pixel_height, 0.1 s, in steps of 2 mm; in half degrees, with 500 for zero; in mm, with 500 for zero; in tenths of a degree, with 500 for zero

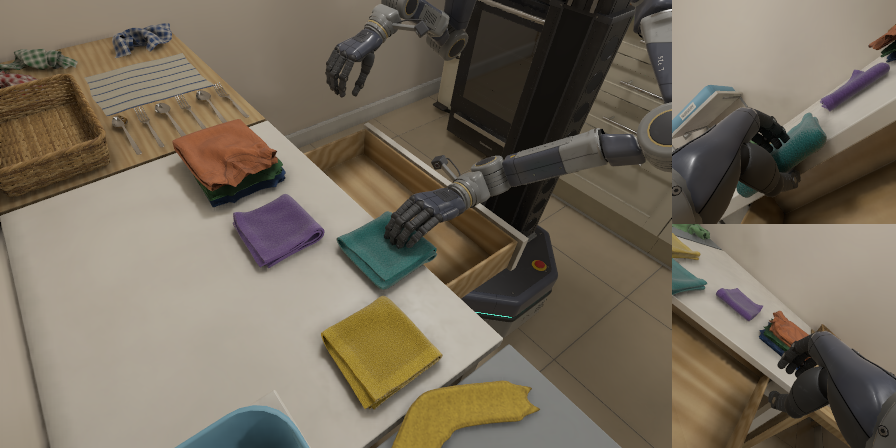R 28 512 950, -25 94 -23, -69 -34 -63, 34, tips 15 22 125, 21 71 125, 4 71 125, -13 72 122, -28 74 109. L 119 625 578, -60 68 -42, 56 73 39, 40, tips 15 -18 124, 21 -73 125, 4 -73 125, -12 -74 122, -28 -76 109. Base. Camera 1415, 0 71 70, 100 0 0

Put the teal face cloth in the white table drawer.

R348089452500500500501t500500500m500500500r500500500l500500500 L398236397500500500492t500496500i500505500m500505500r500506500l500505500 B500500500
